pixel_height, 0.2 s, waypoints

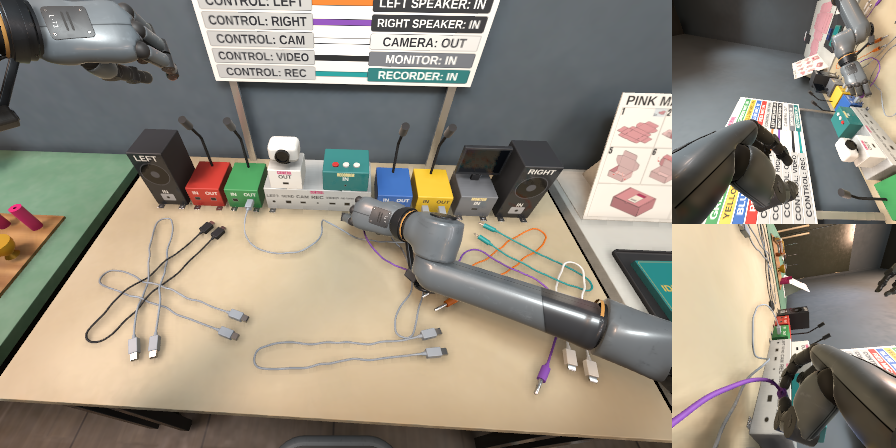R 62 527 465, -4 68 74, -96 -24 17, 1, tips 16 34 108, 25 58 109, 6 45 63, -14 43 57. L -264 199 457, 5 68 73, -95 26 -18, 11, tips 16 -27 124, 25 -65 125, 6 -44 74, -13 -41 66. Base. Head 0 50. Camera 600, 0 77 64, 100 0 0

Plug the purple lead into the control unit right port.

R361217048500503499499t505519490i499481486m500500500r500500500 L155071401500500500501t500500500i500500500m500500500r500500499 B500500500
